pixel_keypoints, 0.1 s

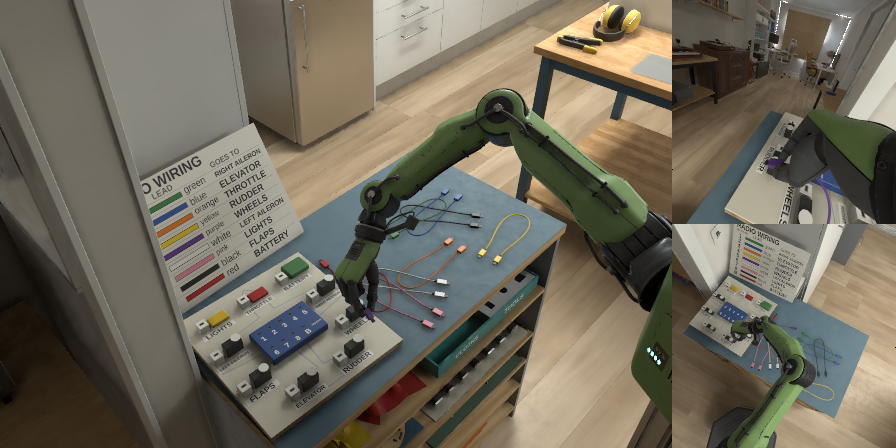R 59 170 1262, 19 92 35, -74 37 -57, 2, tips 16 35 124, 16 58 126, 7 45 63, -10 43 56. Base. Camera 1941, -4 -75 -66

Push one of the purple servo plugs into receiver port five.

R513541499518616507513620509t501511497i502488496m500500500r500500500 B500500500
